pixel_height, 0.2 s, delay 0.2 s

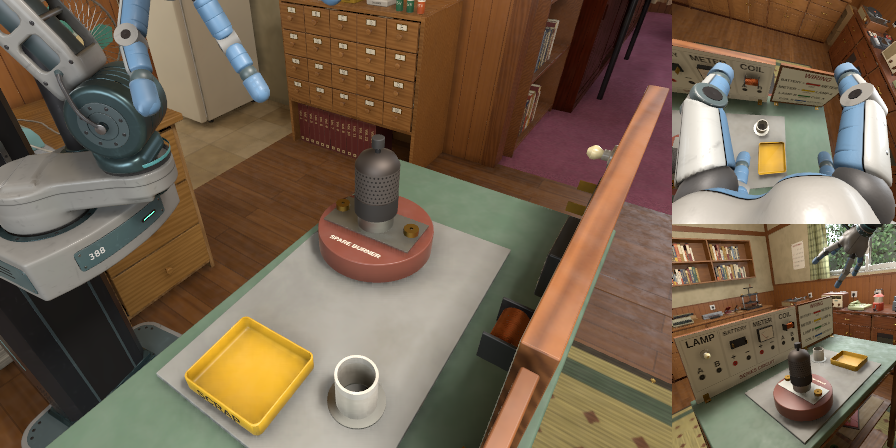R -89 110 393, 52 60 -60, -85 36 -39, 160, tips 0 -92 158, 92 0 158, 0 92 158, -92 0 158. Camera 584, -2 63 78, 100 3 0

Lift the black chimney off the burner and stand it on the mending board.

R282062437509483511469t500521499i481500499m500481499r519500499
